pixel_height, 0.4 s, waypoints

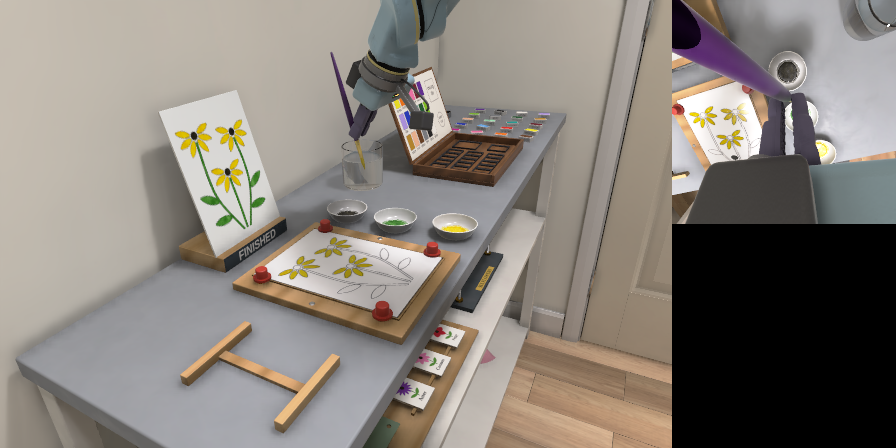R 25 195 732, -37 88 32, 59 -4 80, 7. Camera 355, -2 44 90, 100 5 0

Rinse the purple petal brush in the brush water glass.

R368113170511504516493
